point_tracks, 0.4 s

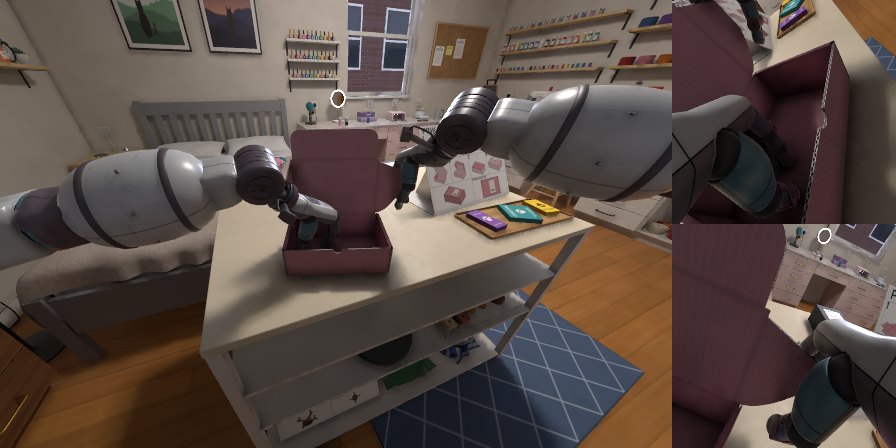R 166 -74 611, -18 79 58, -3 -60 80, 40, tips 22 28 153, 30 88 154, 6 88 154. L -43 64 576, -4 81 58, -78 34 -53, 24, tips 22 -36 154, 30 -80 155, 6 -81 155. Base. Head 1 32. Camera 1183, 0 -85 -53
0: (412.5, 152.9, 0.541)
1: (398.5, 201.5, 0.587)
2: (393.1, 190.5, 0.635)
3: (0.022, 0.028, 0.153)
4: (0.030, 0.088, 0.154)
5: (0.006, 0.088, 0.154)
10: (317.8, 208.0, 0.506)
11: (310.9, 251.3, 0.565)
12: (325.0, 244.5, 0.588)
13: (0.022, -0.036, 0.154)
14: (0.030, -0.080, 0.155)
15: (0.006, -0.081, 0.155)
base: (0.000, 0.000, 0.000)
head: (0.020, 0.558)

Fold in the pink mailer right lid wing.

0: (412.2, 153.2, 0.544)
1: (398.3, 201.6, 0.590)
2: (393.0, 190.7, 0.637)
3: (0.021, 0.028, 0.153)
5: (0.006, 0.087, 0.154)
10: (317.8, 208.9, 0.508)
11: (310.8, 252.1, 0.566)
12: (325.9, 244.5, 0.591)
13: (0.024, -0.033, 0.153)
14: (0.030, -0.081, 0.155)
head: (0.021, 0.559)
